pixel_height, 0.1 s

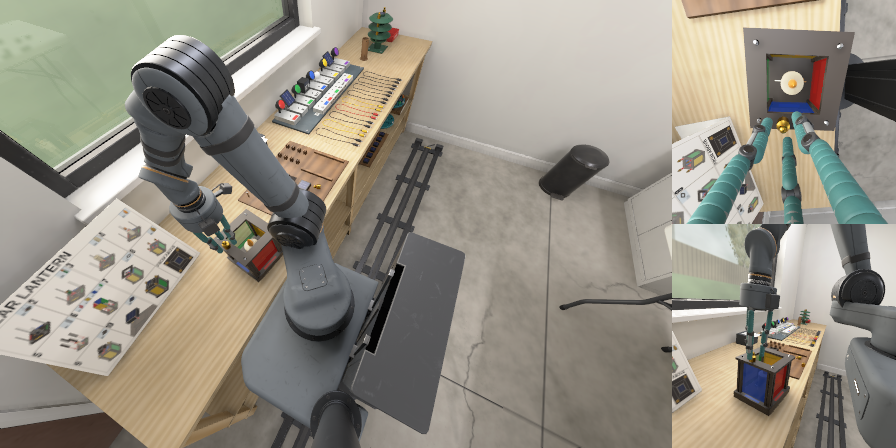R -336 651 340, -1 100 -1, 99 1 17, 36. Base. Camera 838, 0 85 53, 100 0 0

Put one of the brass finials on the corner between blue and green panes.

R225243174500500500500 B500500500
